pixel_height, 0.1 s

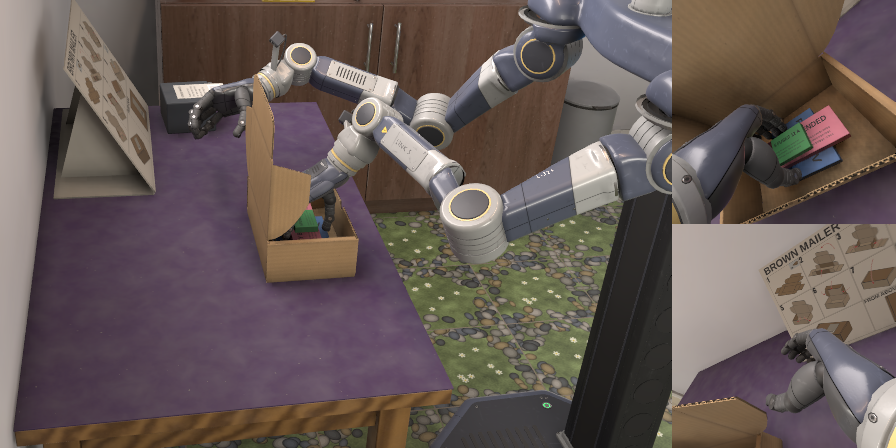R -180 735 1567, -17 42 -89, -98 1 19, 67, tips 15 6 124, 21 88 125, 4 88 125, -13 88 122, -28 90 109. L -1 833 1389, 0 100 0, 98 0 22, 63, tips 15 -8 124, 21 -85 125, 4 -86 125, -12 -87 121, -28 -88 109. Base. Camera 876, 3 51 86, 100 -7 0

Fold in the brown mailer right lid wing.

R225130143500500500501t500500500i500499500m500500500r500500500l500499501 L304233026500500500501t500501500i500500500m500500500l500500500 B500500500
